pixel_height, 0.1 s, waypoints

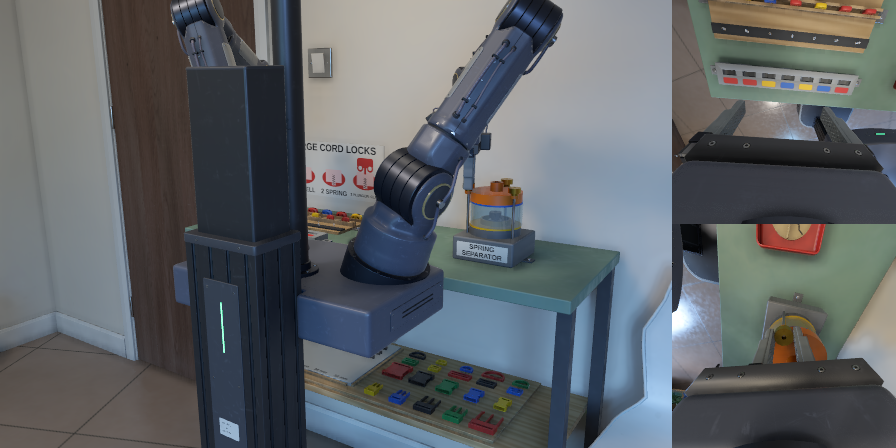R 297 269 1438, 0 100 0, 30 0 95, 26. L -210 245 1687, 0 100 0, 81 0 -58, 110. Base. Camera 442, 0 24 97, 100 2 0

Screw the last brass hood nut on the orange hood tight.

R468182173500580500490 L257159197 B501501500
